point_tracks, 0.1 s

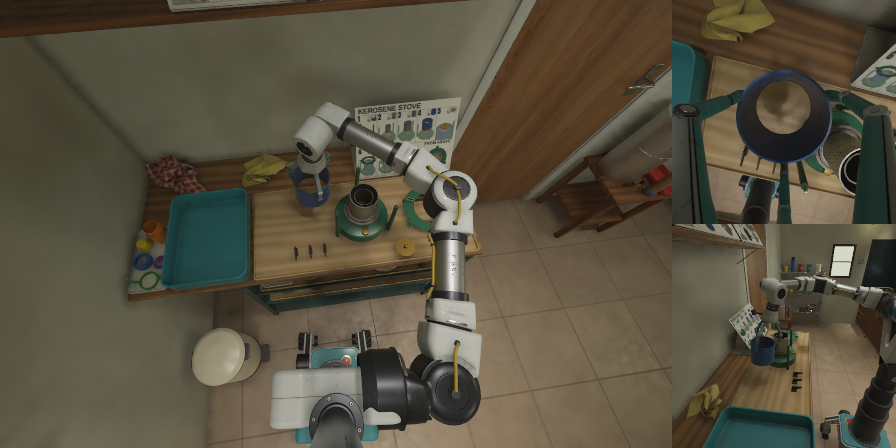R -86 -154 995, -9 21 97, 98 17 6, 126, tips 0 -69 199, 59 35 200, -61 36 200. Base. Camera 1044, 0 -44 -90
0: (310.7, 165.2, 0.878)
1: (289.6, 175.3, 0.991)
2: (330.9, 182.8, 0.999)
3: (0.000, -0.069, 0.199)
4: (0.059, 0.035, 0.200)
5: (-0.061, 0.036, 0.200)
base: (0.000, 0.000, 0.000)

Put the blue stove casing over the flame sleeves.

0: (323.0, 156.8, 0.828)
1: (302.6, 168.2, 0.943)
2: (341.2, 177.1, 0.946)
3: (0.000, -0.053, 0.200)
4: (0.041, 0.021, 0.201)
5: (-0.043, 0.024, 0.201)
